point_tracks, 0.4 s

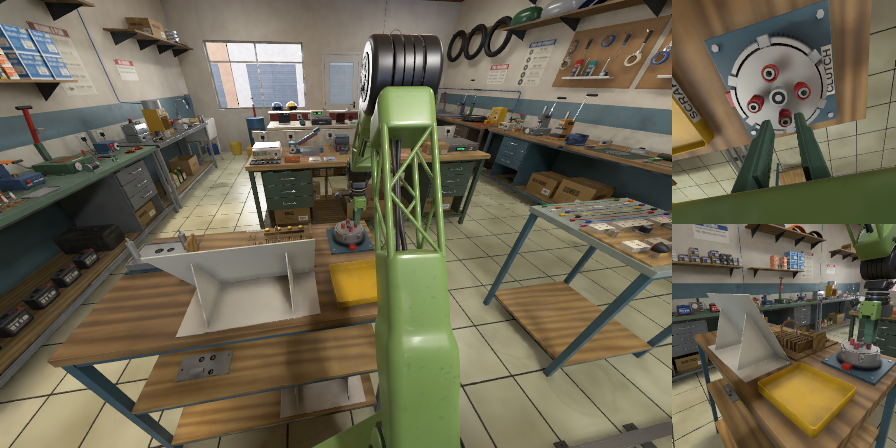R 89 -8 998, 0 84 54, -16 -53 83, 27. Base. Head -22 32. Camera 623, 0 -84 -54
0: (356.3, 196.8, 0.933)
1: (356.1, 224.0, 0.979)
2: (353.7, 218.5, 1.017)
base: (0.000, 0.000, 0.000)
head: (-0.381, 0.565)

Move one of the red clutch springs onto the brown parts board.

0: (356.0, 200.5, 0.944)
1: (355.8, 227.3, 0.989)
2: (353.4, 221.7, 1.028)
